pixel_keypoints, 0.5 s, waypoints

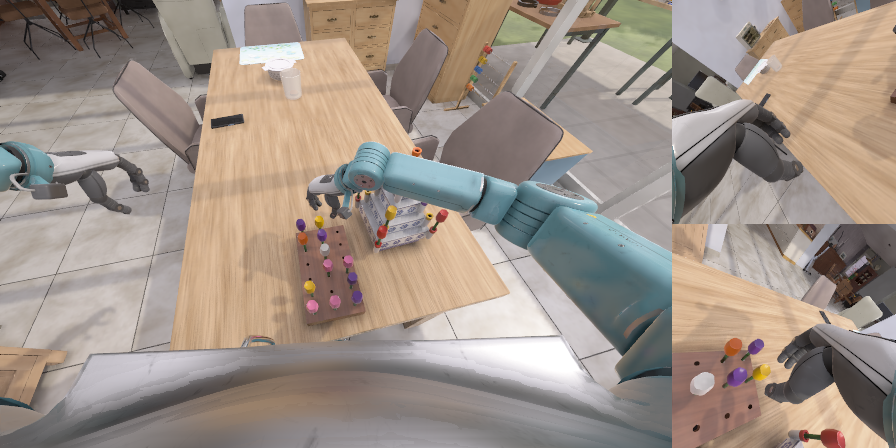R -31 -38 606, 0 55 84, -82 -48 32, 37, tips 16 21 125, 21 73 125, 4 73 125. L -414 -55 456, 0 54 84, -7 84 -54, 41, tips 15 -19 124, 21 -75 126, 4 -75 125. Base. Head -2 57. Camera 672, 0 -54 -84

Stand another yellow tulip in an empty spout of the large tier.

R477443551488493547474480541t500500500i500500500m500499500 L240386501288479496306440504t500500500i500499500m500499500
